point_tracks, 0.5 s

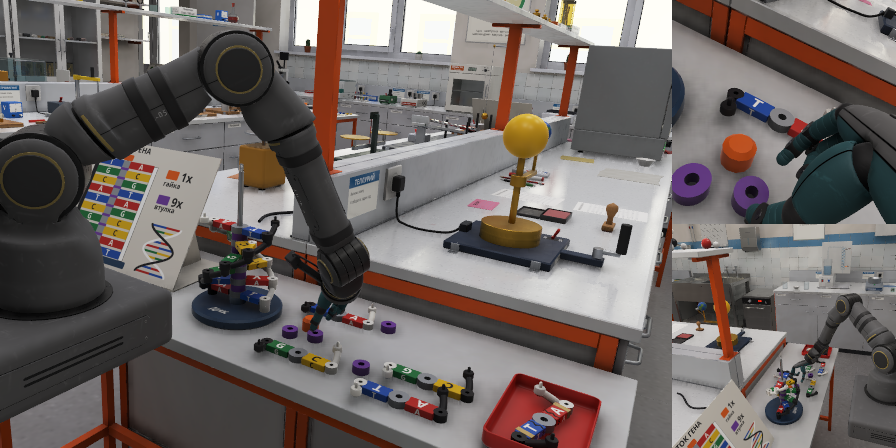R -24 172 1027, -43 78 45, 52 -20 83, 24, tips 13 14 105, 13 65 105, 5 37 63. Base. Camera 487, 7 -96 -27
0: (351.1, 269.0, 0.973)
1: (314.8, 323.6, 1.009)
2: (328.0, 315.2, 1.045)
3: (0.013, 0.014, 0.105)
4: (0.013, 0.065, 0.105)
5: (0.005, 0.037, 0.063)
base: (0.000, 0.000, 0.000)

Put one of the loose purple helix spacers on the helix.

0: (344.1, 283.1, 0.986)
1: (309.7, 335.9, 1.024)
2: (321.0, 328.6, 1.055)
3: (0.013, 0.019, 0.105)
4: (0.013, 0.061, 0.105)
